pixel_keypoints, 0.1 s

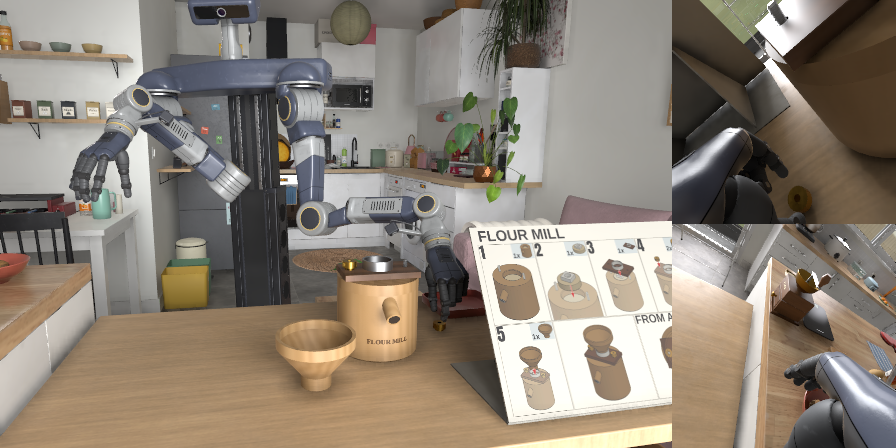R -483 -64 990, -2 99 13, -18 12 -98, 96, tips 15 -12 123, 21 106 124, 4 106 125, -13 107 122, -28 104 102. L 225 190 1009, -1 98 18, -19 -18 97, 24, tips 15 -19 124, 16 -74 125, 6 -43 74, -10 -41 64, -22 -39 59. Base. Camera 401, 0 -99 -17

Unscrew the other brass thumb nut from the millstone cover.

R273370500292452500257457500 L603517487595593491604604484t500500500m500499500r500500502l500500501 B500500500
